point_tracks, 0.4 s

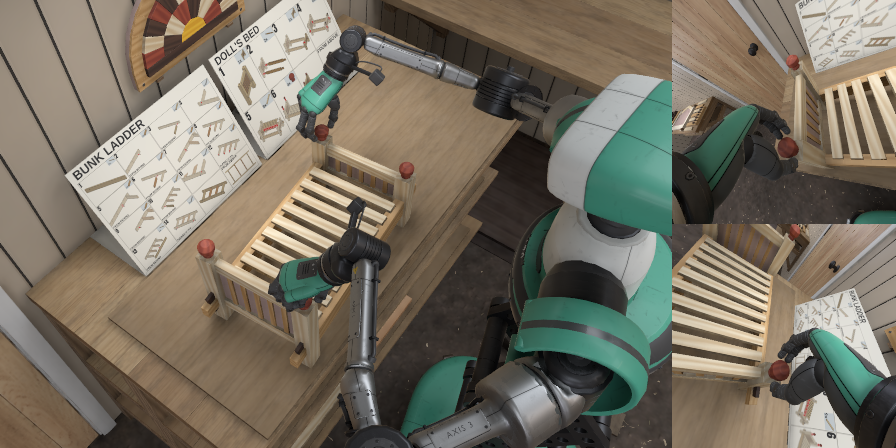R -34 -217 1509, 0 57 82, -78 52 -36, 39, tips 15 19 124, 24 73 125, 7 74 125, -9 39 65, -22 39 58. L -59 130 1183, 0 57 82, 100 8 -5, 39, tips 15 -19 125, 24 -74 126, 6 -73 125, -10 -40 66, -22 -39 59. Base. Camera 1320, 0 -58 -82
0: (318.9, 89.8, 1.411)
1: (330.2, 122.4, 1.520)
2: (310.0, 134.5, 1.499)
3: (0.015, 0.019, 0.124)
4: (0.024, 0.073, 0.125)
5: (0.007, 0.074, 0.125)
6: (-0.009, 0.039, 0.065)
7: (-0.022, 0.039, 0.058)
10: (299.3, 260.2, 1.084)
11: (318.3, 296.5, 1.181)
12: (285.7, 293.7, 1.184)
13: (0.015, -0.019, 0.125)
14: (0.024, -0.074, 0.126)
15: (0.006, -0.073, 0.125)
16: (-0.010, -0.040, 0.066)
17: (-0.022, -0.039, 0.059)
base: (0.000, 0.000, 0.000)

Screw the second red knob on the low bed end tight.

0: (319.1, 90.2, 1.410)
1: (326.1, 120.4, 1.523)
2: (314.3, 137.5, 1.493)
6: (-0.009, 0.040, 0.066)
7: (-0.021, 0.039, 0.059)
10: (299.3, 260.3, 1.085)
11: (317.5, 291.1, 1.188)
12: (286.2, 300.6, 1.177)
16: (-0.010, -0.041, 0.065)
17: (-0.021, -0.039, 0.059)
